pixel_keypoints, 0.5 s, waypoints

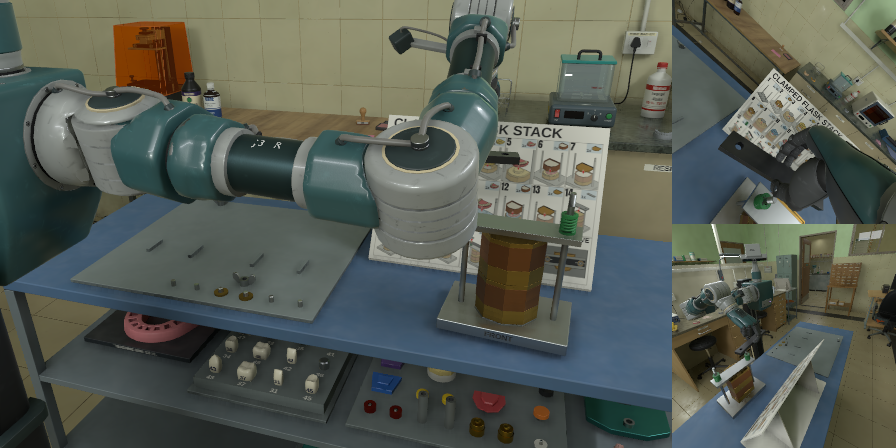R 189 -119 883, 1 91 41, 20 -40 89, 24, tips 15 28 124, 24 67 125, 7 67 125, -10 42 56, -22 41 51. Base. Camera 1397, -2 -91 -41

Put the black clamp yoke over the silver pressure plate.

R693286441682413452685405437t503527490i498484495m499487495r500500500l501500501 B500500500
